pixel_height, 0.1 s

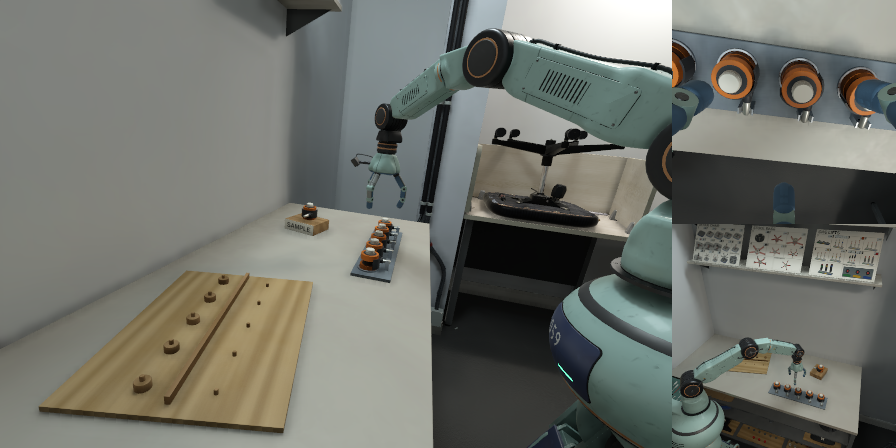R 156 218 1008, -1 100 1, 60 0 80, 105, tips 0 -60 147, 53 30 147, -52 30 147. Base. Camera 391, 2 29 96, 100 -9 0

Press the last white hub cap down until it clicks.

R379199178500500500499t500500499i500500500m500500500 B500500500
